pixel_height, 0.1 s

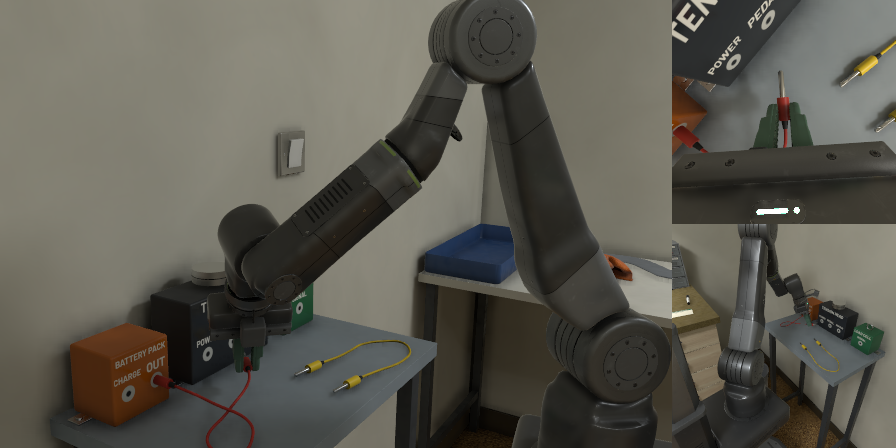R -123 400 874, -10 91 40, 97 -1 26, 12. Camera 451, 0 21 98, 100 -2 0

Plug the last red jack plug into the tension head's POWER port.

R245359051499482501488
